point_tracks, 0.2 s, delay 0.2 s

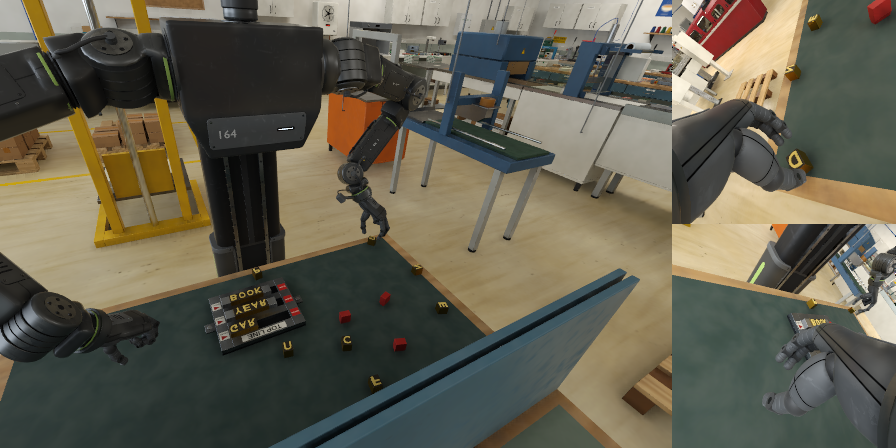R -378 235 605, -5 84 54, 41 -48 78, 37, tips 12 15 104, 20 65 106, 6 64 105, -8 34 55, -18 33 50. L 115 29 1016, -6 84 54, -90 -27 33, 38, tips 12 -14 105, 20 -65 106, 5 -64 106, -9 -34 55, -18 -33 50. Base. Camera 1474, 5 -84 -54
0: (113.9, 302.7, 0.541)
1: (120.3, 359.8, 0.583)
2: (147.5, 336.2, 0.628)
3: (0.012, 0.015, 0.104)
4: (0.020, 0.065, 0.106)
5: (0.006, 0.064, 0.105)
6: (-0.008, 0.034, 0.055)
7: (-0.018, 0.033, 0.050)
10: (376.0, 198.7, 0.951)
11: (362.7, 229.5, 1.026)
12: (379.9, 234.7, 1.007)
13: (0.012, -0.014, 0.105)
14: (0.020, -0.065, 0.106)
15: (0.005, -0.064, 0.106)
16: (-0.009, -0.034, 0.055)
17: (-0.018, -0.033, 0.050)
base: (0.000, 0.000, 0.000)

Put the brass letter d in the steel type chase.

0: (113.8, 302.7, 0.540)
1: (120.4, 359.7, 0.583)
2: (147.6, 336.1, 0.628)
7: (-0.018, 0.033, 0.049)
10: (377.0, 198.9, 0.955)
11: (363.7, 229.4, 1.030)
12: (380.9, 234.5, 1.011)
13: (0.013, -0.014, 0.105)
